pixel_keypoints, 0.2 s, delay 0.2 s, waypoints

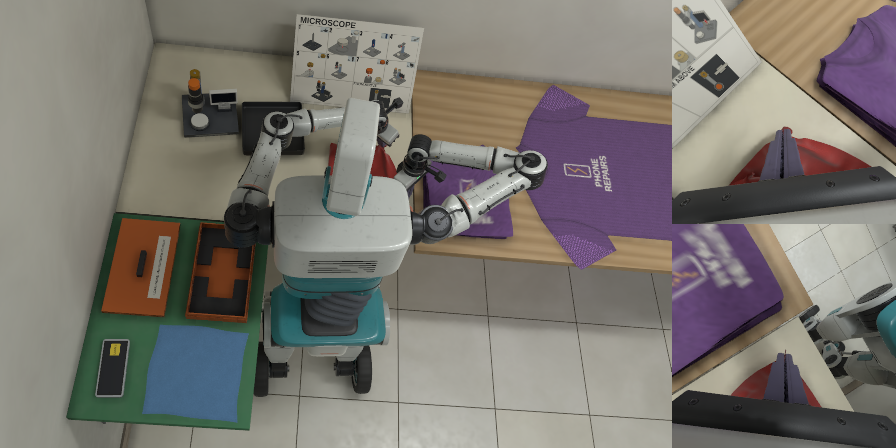R 210 -68 2013, -10 56 82, -66 58 -47, 2. L 152 -270 2115, 15 20 97, 74 63 -25, 2. Base. Camera 1789, 10 -47 -88

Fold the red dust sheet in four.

R579409459573440464569451460 L539343450541371452532365452 B501500500
